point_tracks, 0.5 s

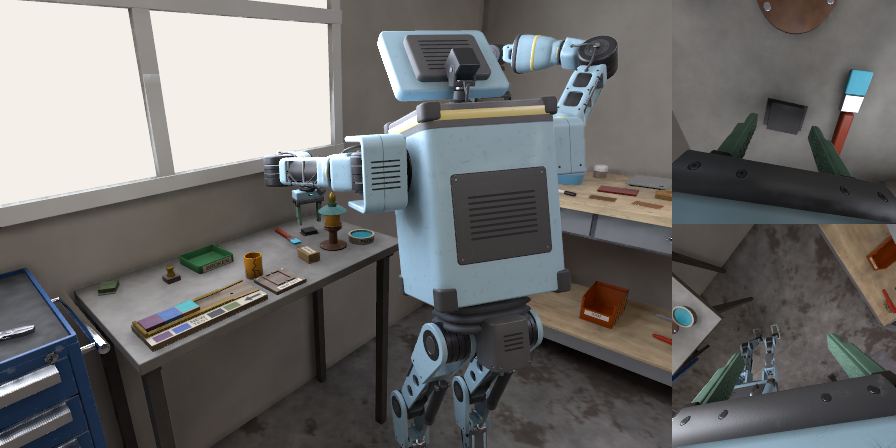R 531 -362 1470, 2 94 34, 97 -11 24, 110. L -102 -15 1623, 3 94 34, -89 18 -42, 68. Base. Camera 584, -3 -94 -34
0: (491.5, 82.2, 1.429)
1: (471.3, 119.6, 1.455)
2: (504.3, 117.7, 1.485)
10: (306.7, 188.7, 1.582)
11: (297.8, 221.1, 1.604)
12: (318.8, 217.0, 1.641)
base: (0.000, 0.000, 0.000)

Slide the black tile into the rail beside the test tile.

0: (491.4, 82.2, 1.429)
1: (471.3, 119.7, 1.455)
2: (504.3, 117.7, 1.485)
10: (306.4, 197.0, 1.594)
11: (297.6, 229.1, 1.616)
12: (318.4, 224.8, 1.654)
